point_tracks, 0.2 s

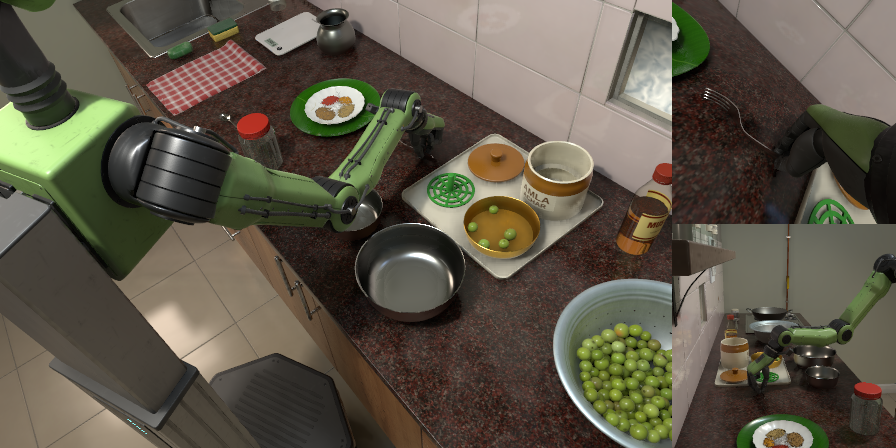R 215 -179 1271, 12 69 71, 66 -59 46, 0, tips 15 37 124, 23 50 125, 7 50 125, -10 41 59. Base. Camera 894, -15 -64 -76
0: (422.5, 109.0, 1.185)
1: (420.0, 152.5, 1.266)
2: (424.7, 148.2, 1.275)
3: (0.015, 0.037, 0.124)
4: (0.023, 0.050, 0.125)
5: (0.007, 0.050, 0.125)
6: (-0.010, 0.041, 0.059)
base: (0.000, 0.000, 0.000)

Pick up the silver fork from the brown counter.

0: (422.7, 105.0, 1.175)
1: (420.1, 149.1, 1.256)
2: (424.9, 144.8, 1.266)
3: (0.017, 0.057, 0.116)
4: (0.021, 0.041, 0.121)
5: (0.006, 0.040, 0.119)
6: (-0.010, 0.042, 0.057)
